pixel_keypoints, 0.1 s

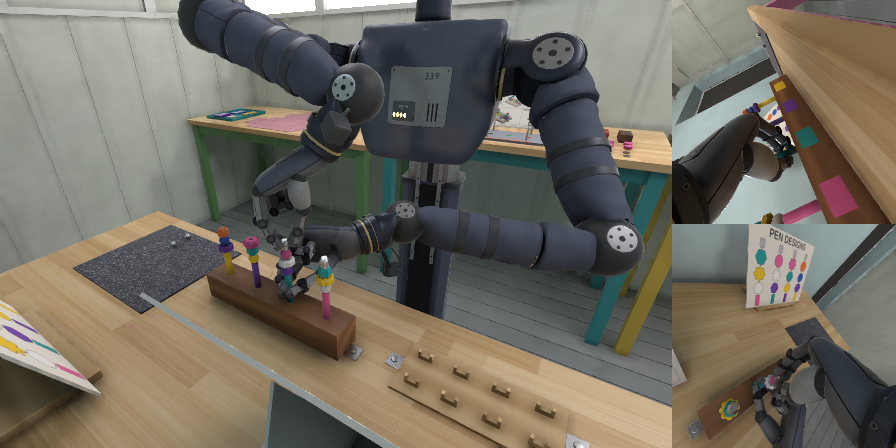R -74 22 524, 3 92 40, -100 1 7, 4, tips 15 37 124, 24 56 125, 6 56 125, -10 41 57, -21 40 52. L -74 101 556, -53 60 -59, 83 24 -50, 0, tips 15 -39 123, 24 -54 125, 6 -49 125, -10 -43 56, -22 -42 51. Base. Camera 407, -3 -89 -46

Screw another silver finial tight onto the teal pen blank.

R442397498455520493445516507t502512496i499495498m499495498r499500499l500500500 L495520509459595511449588511t505467482i494525486m499512493r500500500l501501501 B500500500
